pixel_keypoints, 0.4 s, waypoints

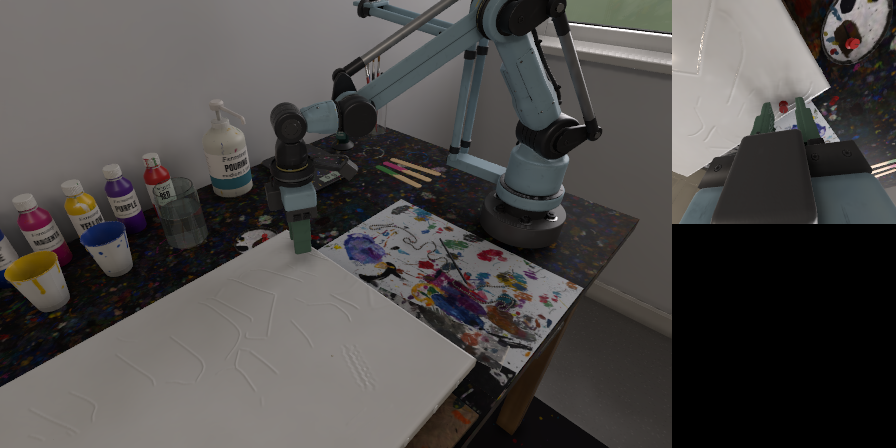R -63 27 707, 3 81 59, -28 -56 78, 32. Camera 517, -3 -80 -59

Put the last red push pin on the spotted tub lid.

R457437505
